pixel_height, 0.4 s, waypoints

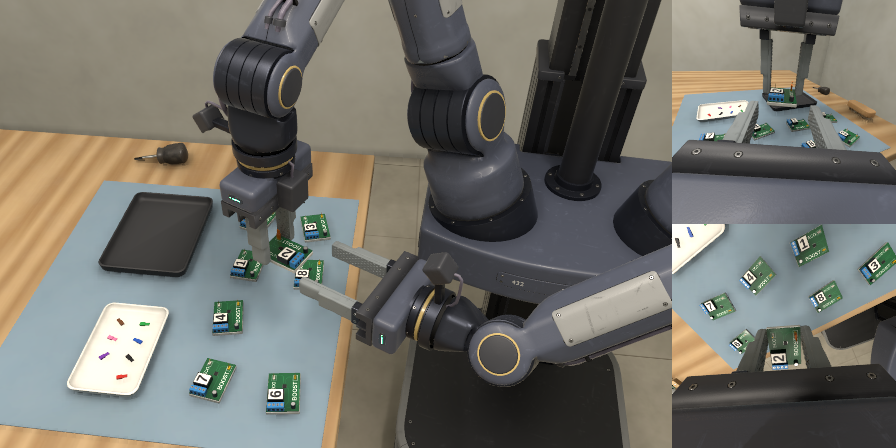R -78 553 586, 0 100 0, 54 0 84, 39. L -14 564 548, -85 0 53, 53 0 85, 60. Camera 692, 0 67 74, 100 0 0

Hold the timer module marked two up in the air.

R273241139500500500485 L293257128500501500492
